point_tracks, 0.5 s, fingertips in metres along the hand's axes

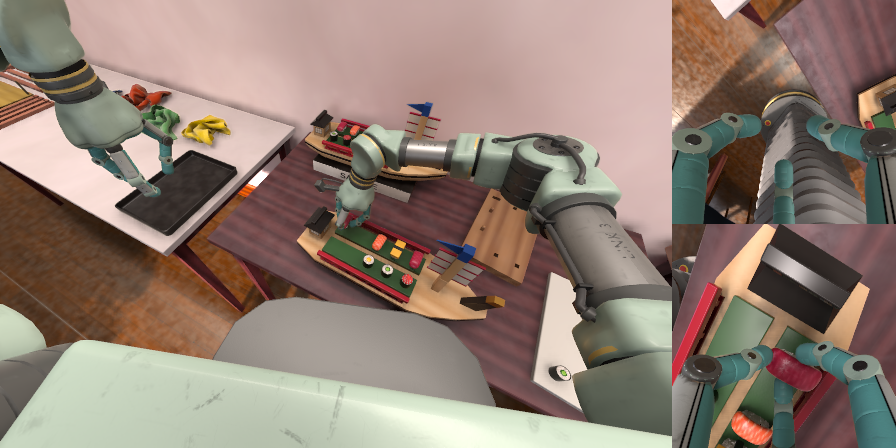R 25 -7 676, -21 62 76, 50 -60 63, 25, tips 0 -20 146, 19 10 147, -18 10 147. L -331 -82 435, 0 59 81, 52 -69 50, 46, tips 0 31 146, 27 -16 147, -27 -16 147. Base. Camera 663, 0 -59 -81
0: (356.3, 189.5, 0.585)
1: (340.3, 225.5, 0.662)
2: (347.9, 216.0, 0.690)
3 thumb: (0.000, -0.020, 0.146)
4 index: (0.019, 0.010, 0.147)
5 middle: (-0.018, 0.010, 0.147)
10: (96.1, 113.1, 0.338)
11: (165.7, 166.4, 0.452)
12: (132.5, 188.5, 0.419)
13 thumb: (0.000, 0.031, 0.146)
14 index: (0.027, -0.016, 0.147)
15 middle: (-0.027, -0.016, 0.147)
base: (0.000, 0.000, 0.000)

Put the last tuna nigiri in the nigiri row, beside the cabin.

0: (355.3, 195.8, 0.606)
1: (341.8, 228.2, 0.689)
2: (346.8, 221.9, 0.707)
3 thumb: (0.000, -0.017, 0.145)
4 index: (0.016, 0.009, 0.146)
5 middle: (-0.014, 0.007, 0.145)
10: (96.2, 113.1, 0.338)
11: (165.8, 166.3, 0.452)
12: (132.5, 188.5, 0.418)
13 thumb: (0.000, 0.031, 0.147)
